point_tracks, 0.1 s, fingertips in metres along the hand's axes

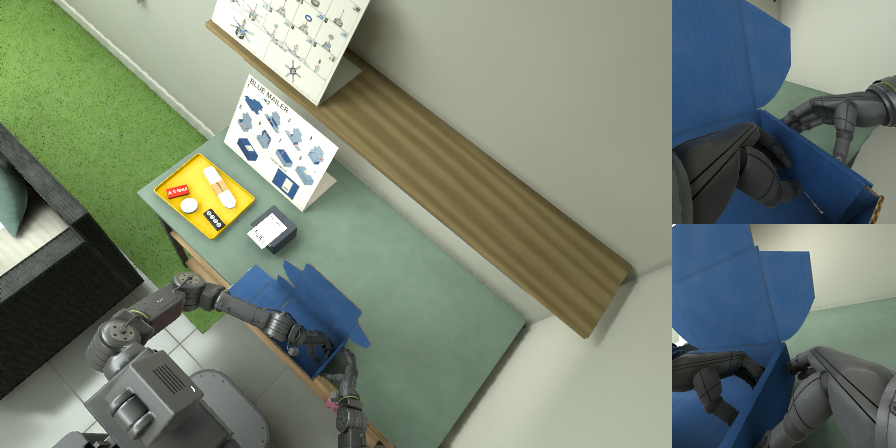R -8 427 1415, -65 -30 69, 69 -61 38, 81, tips 10 -12 102, 16 89 104, 3 90 105, -11 90 102, -24 88 86. L -40 419 1429, 21 86 46, -88 37 -29, 19, tips 12 -22 104, 17 -50 103, 3 -57 105, -10 -58 103, -23 -59 92. Base. Camera 1505, 12 -42 -90
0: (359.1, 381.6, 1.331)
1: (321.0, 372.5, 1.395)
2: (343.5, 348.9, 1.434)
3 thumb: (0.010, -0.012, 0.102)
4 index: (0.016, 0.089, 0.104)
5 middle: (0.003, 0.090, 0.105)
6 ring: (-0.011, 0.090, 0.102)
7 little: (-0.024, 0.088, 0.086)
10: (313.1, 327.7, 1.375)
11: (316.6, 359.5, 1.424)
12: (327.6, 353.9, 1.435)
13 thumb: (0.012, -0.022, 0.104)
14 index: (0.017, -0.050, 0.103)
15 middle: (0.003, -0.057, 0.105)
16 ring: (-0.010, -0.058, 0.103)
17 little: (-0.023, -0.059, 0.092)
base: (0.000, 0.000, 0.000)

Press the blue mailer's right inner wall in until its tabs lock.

0: (358.0, 380.6, 1.334)
1: (320.8, 370.6, 1.399)
2: (341.8, 348.6, 1.435)
3 thumb: (0.019, -0.005, 0.104)
4 index: (0.019, 0.078, 0.107)
5 middle: (0.003, 0.089, 0.105)
6 ring: (-0.010, 0.090, 0.102)
7 little: (-0.023, 0.088, 0.086)
10: (313.9, 330.1, 1.381)
11: (316.0, 362.6, 1.429)
12: (329.5, 355.8, 1.442)
14 index: (0.021, -0.069, 0.107)
15 middle: (0.003, -0.057, 0.106)
16 ring: (-0.011, -0.058, 0.103)
17 little: (-0.024, -0.058, 0.092)
